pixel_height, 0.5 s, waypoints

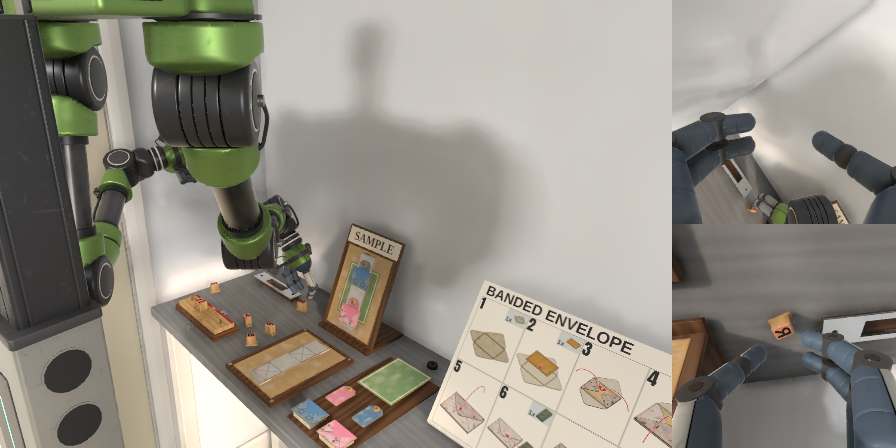R -87 671 1243, 12 97 21, -67 -8 74, 33, tips 0 -26 146, 12 24 146, -12 25 147. L -340 350 1358, 54 35 77, 69 -70 -16, 48, tips 0 33 129, 12 -32 131, -12 -32 131. Base. Camera 727, 0 36 93, 100 0 0

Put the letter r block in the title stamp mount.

R302300024500500500495t500502501i500498500m500496500 L208163378500500500501t500500500i500501500m500501500 B500500500
